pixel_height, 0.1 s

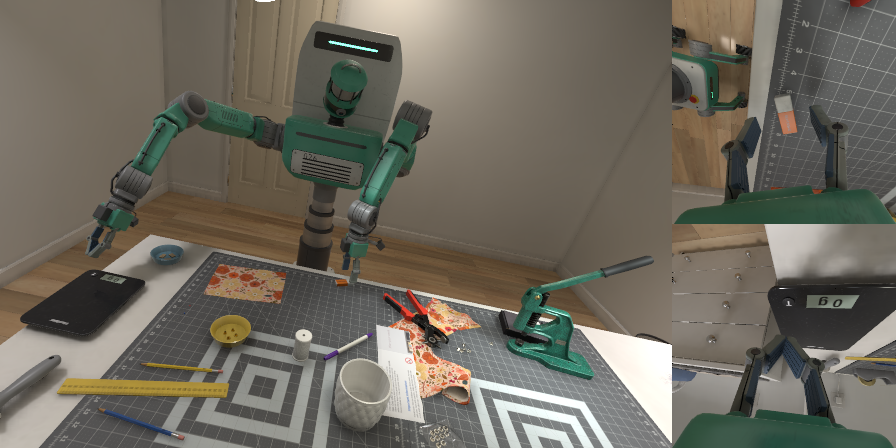R -558 568 781, -25 78 -57, 91 0 -41, 0. L 156 608 938, 0 100 0, 32 0 -95, 62. Base. Camera 655, 8 42 90, 98 -18 0

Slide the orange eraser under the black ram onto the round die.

R087254085498501502500 L348272047 B500500500
